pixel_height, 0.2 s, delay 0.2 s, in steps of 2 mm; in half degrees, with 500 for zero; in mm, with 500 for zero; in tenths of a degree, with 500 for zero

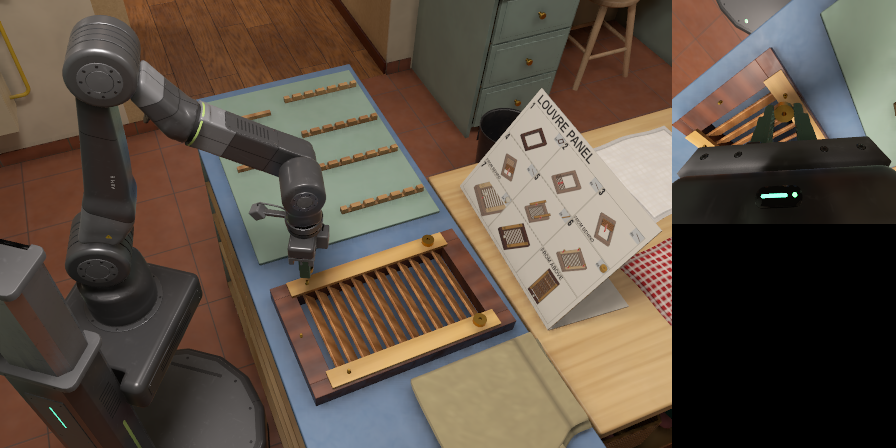R -54 1013 748, 0 100 0, 11 0 99, 25. Base. Camera 2001, 0 76 65, 100 0 0

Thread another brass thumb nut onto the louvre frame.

R305264494500500500475 B500500500
